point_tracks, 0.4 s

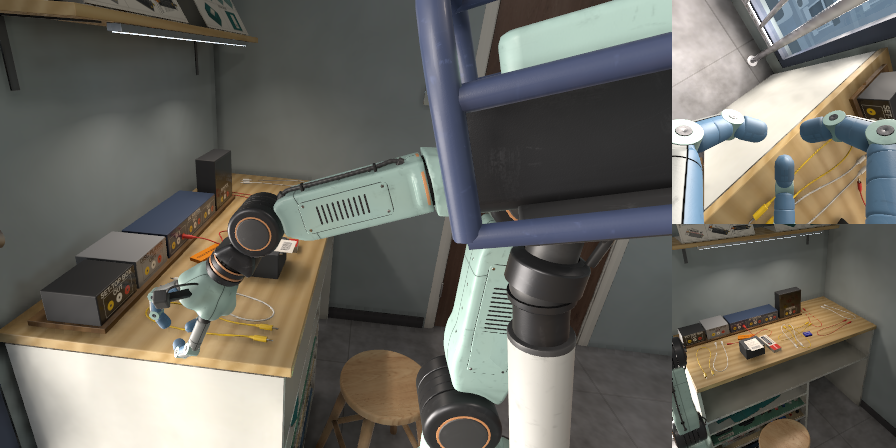R -259 178 642, -61 71 35, -32 -63 71, 32, tips 0 -24 133, 20 12 133, -21 12 133. Base. Camera 569, 7 -92 -39
0: (212.3, 284.2, 0.599)
1: (175.8, 346.5, 0.623)
2: (174.7, 320.0, 0.660)
3: (0.000, -0.024, 0.133)
4: (0.020, 0.012, 0.133)
5: (-0.021, 0.012, 0.133)
base: (0.000, 0.000, 0.000)

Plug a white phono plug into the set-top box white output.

0: (212.8, 284.2, 0.599)
1: (176.2, 346.5, 0.623)
2: (175.1, 319.9, 0.660)
3: (0.000, -0.025, 0.133)
4: (0.021, 0.012, 0.133)
5: (-0.020, 0.012, 0.132)
base: (0.021, 0.006, 0.000)
